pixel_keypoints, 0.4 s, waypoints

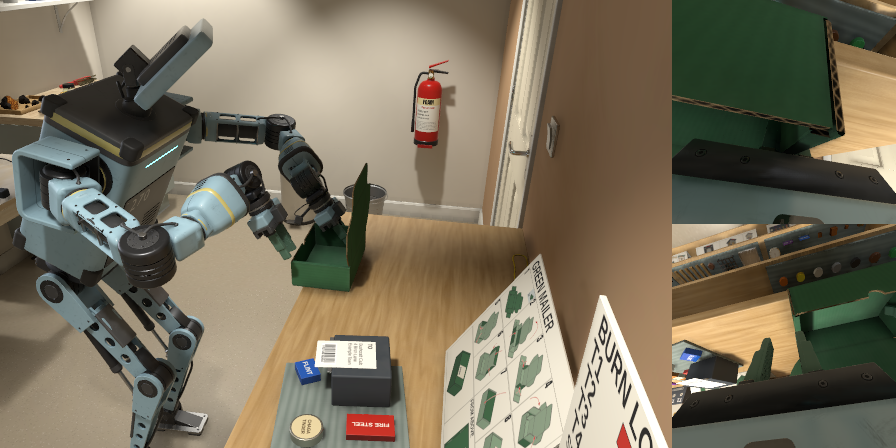R -117 64 1311, 49 82 29, 22 -44 87, 32. L 37 47 1549, 58 78 23, 22 -42 88, 9. Base. Camera 1605, 0 -89 -45

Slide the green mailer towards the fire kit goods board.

R426476500448544500455530500 L488474500513519498511524503 B502496500
